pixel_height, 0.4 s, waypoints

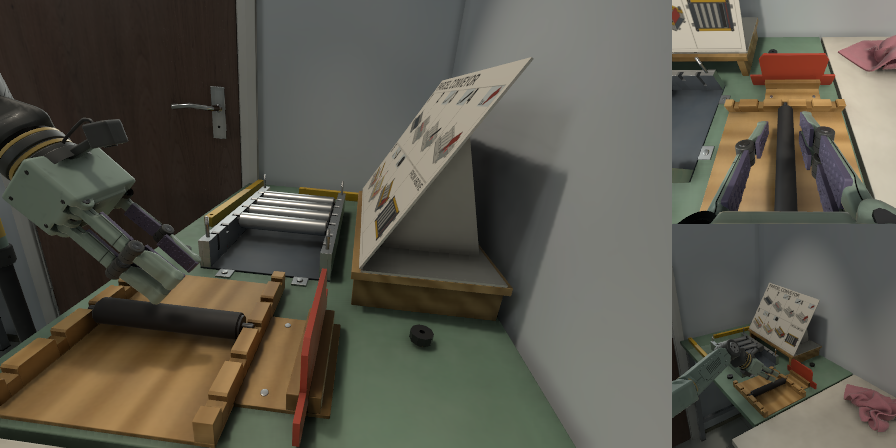R -166 183 314, 75 66 -6, -9 1 -100, 39. Base. Camera 268, 3 36 93, 100 -7 0

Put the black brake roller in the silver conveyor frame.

R172278071500500500500 B500500500
